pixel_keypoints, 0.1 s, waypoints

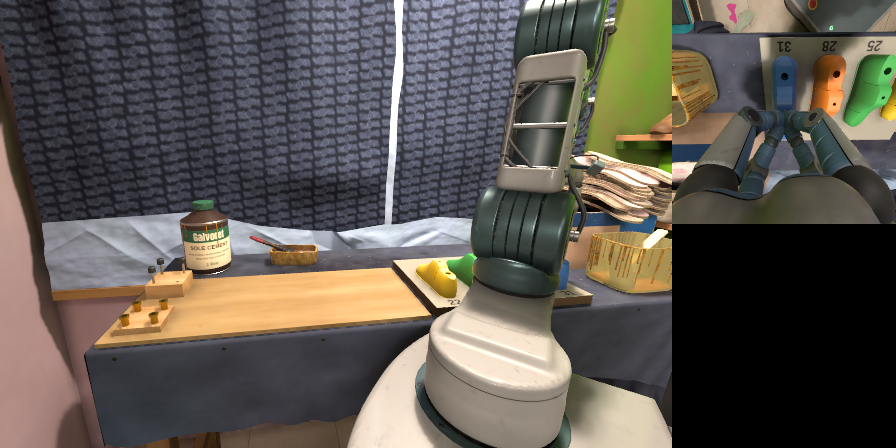R 477 -1 709, -1 97 26, -81 -16 57, 2, tips 0 -11 158, 10 0 159, 0 10 158, -10 0 158. Base. Camera 324, 1 -97 -25

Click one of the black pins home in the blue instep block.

R713432506707510509698508504t500507497i488500494m500489495r511500494 B501500500
